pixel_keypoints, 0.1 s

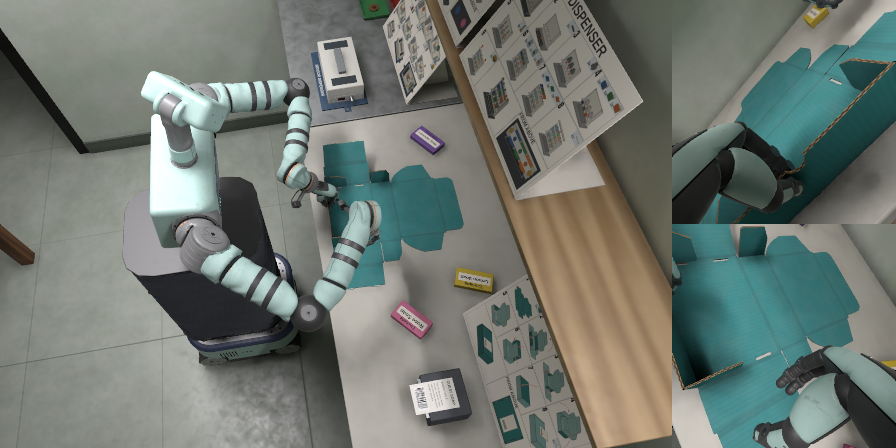R 67 55 1579, -44 58 69, 77 -15 62, 42, tips 13 13 105, 18 66 105, 3 69 105. L -23 -63 1729, 5 49 87, -99 13 -2, 0, tips 14 -32 104, 18 -40 105, 7 -41 104. Base. Camera 1526, -4 -49 -87

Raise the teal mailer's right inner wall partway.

R549501493519530500534531493t500498500i500501500m500499500 L490439502488471502497469502t508464478i497524486m497509495
